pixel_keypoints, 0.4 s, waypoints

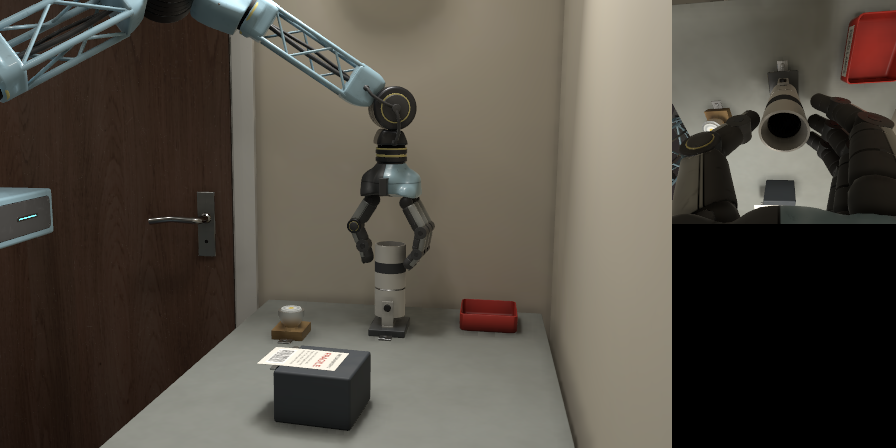R 105 57 1443, 0 99 16, 95 5 -30, 66, tips 0 -46 176, 30 43 178, 0 44 178, -30 43 178. Camera 1272, 0 -99 -15

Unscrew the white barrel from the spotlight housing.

R554451501541537519567549482t500499500i500500500m500500500r500499500
